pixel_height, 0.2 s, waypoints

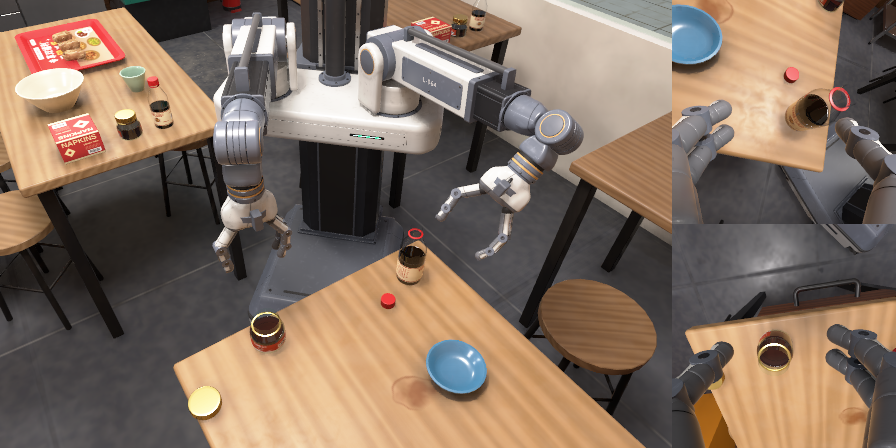R -142 671 621, 0 100 0, 88 0 47, 79, tips 0 -52 146, 12 44 147, -12 44 147. L 247 674 682, -59 77 -25, -66 -28 70, 87, tips 0 53 146, 12 -51 147, -12 -51 147. Camera 833, 0 69 72, 100 -1 0

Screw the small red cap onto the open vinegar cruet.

R280258146500474499487t500508500i500495500m500495500 L456230142475514520496t500499500i500503500m500503500
